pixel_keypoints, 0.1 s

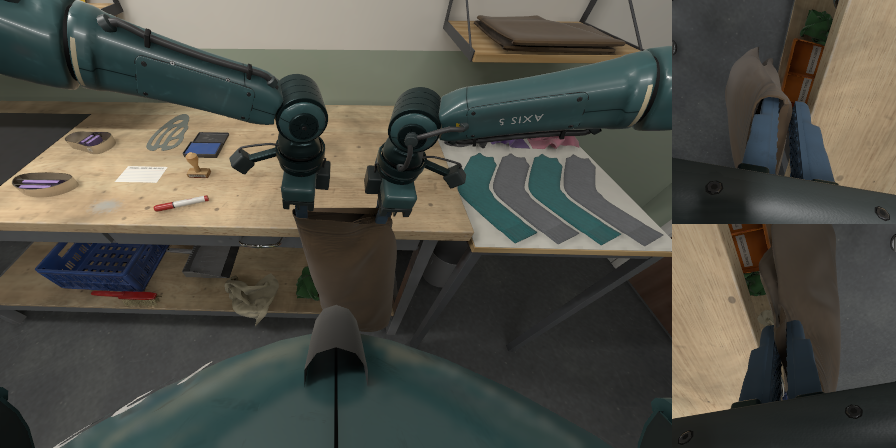R 86 -18 520, -7 54 84, 0 84 -54, 7. L -63 -28 509, -9 54 84, 2 -84 54, 10. Base. Head 0 49. Camera 1184, 0 -66 -75

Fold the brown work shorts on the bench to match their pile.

R554432577540488556542501562 L466423586467481562467495569 B500500500 E501500
